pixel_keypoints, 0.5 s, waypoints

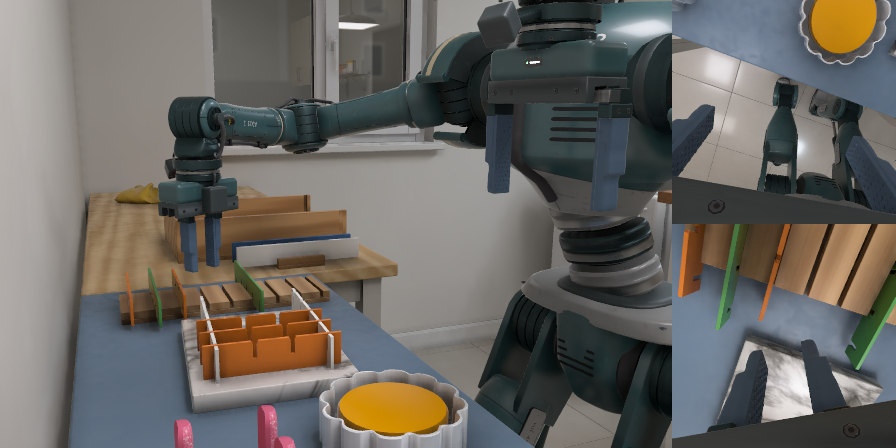R -199 55 922, 0 98 18, 62 -14 77, 30. L 186 -32 550, 0 98 19, -47 -16 87, 110. Base. Camera 324, 0 -98 -19

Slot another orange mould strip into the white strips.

R338453582326565593357561569 L717235500 B500500500
